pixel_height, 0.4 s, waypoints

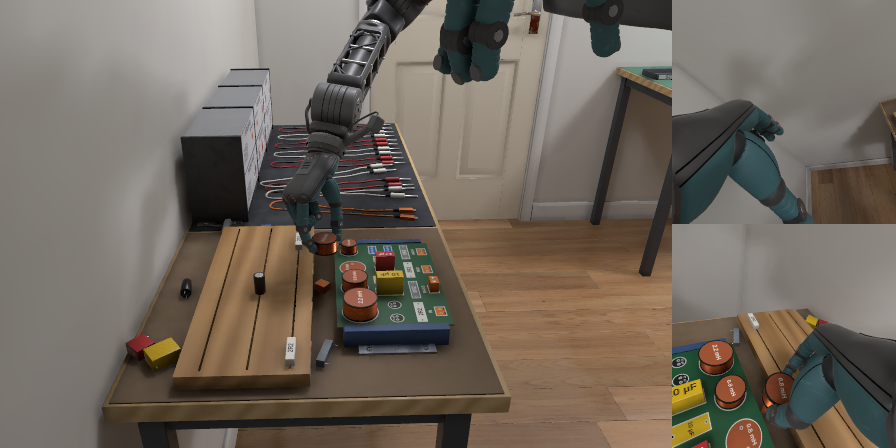R -24 423 775, 21 96 -20, -71 1 -70, 23, tips 15 21 124, 15 72 125, 7 45 63, -10 43 56. L 118 55 339, 0 100 0, 90 0 43, 96, tips 15 12 123, 21 -106 124, 4 -106 125, -13 -107 122. Base. Camera 514, 0 45 89, 100 1 0

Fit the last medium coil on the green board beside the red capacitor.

R348240078500468499485t501515498i502486497m500500500r500500500 L534044459 B500500500
